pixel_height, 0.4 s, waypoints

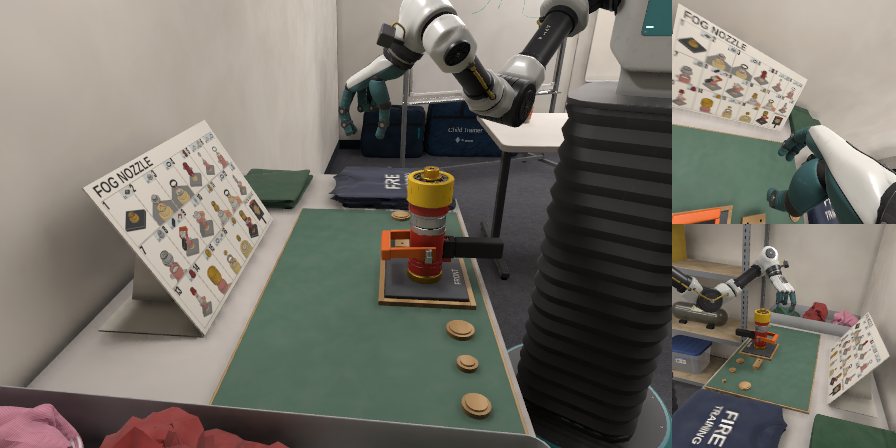R 52 197 852, 0 100 1, -82 -1 57, 47, tips 15 16 124, 24 78 126, 6 78 125, -10 41 66, -21 39 60. Base. Camera 490, -1 42 91, 100 2 0

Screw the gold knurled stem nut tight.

done
